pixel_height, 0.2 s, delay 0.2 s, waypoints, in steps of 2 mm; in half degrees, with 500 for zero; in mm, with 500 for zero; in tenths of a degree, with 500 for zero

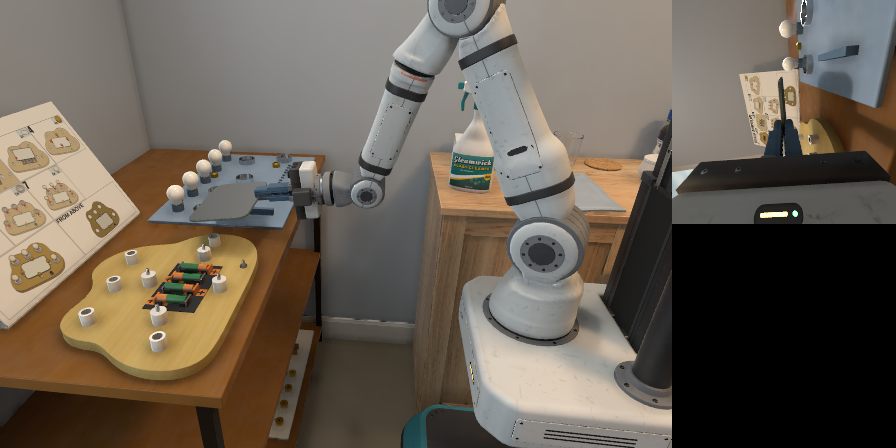R -156 378 870, -99 12 12, 12 99 -1, 3. Base. Camera 1261, 0 46 89, 100 0 0

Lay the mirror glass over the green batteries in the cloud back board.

R243218436500499501497 B500500500
